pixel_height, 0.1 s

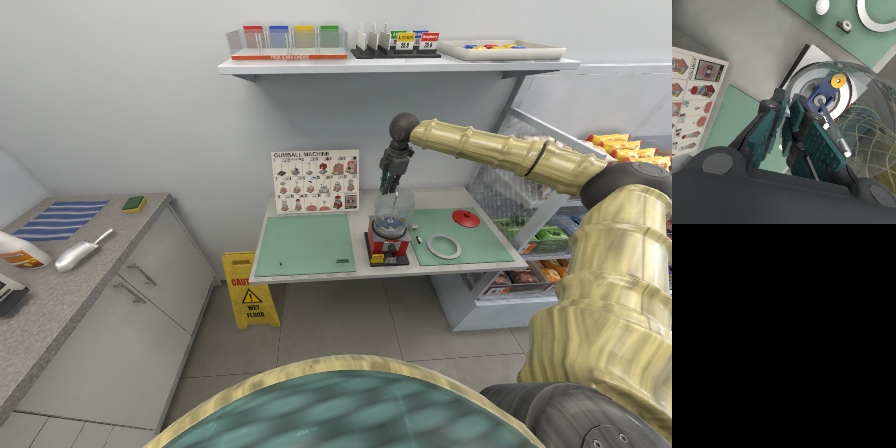R 194 487 697, -3 99 10, 31 10 -94, 8. Base. Head -14 44. Camera 760, 0 70 72, 100 0 0

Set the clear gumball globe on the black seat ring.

R386190258500500500492 B500500500
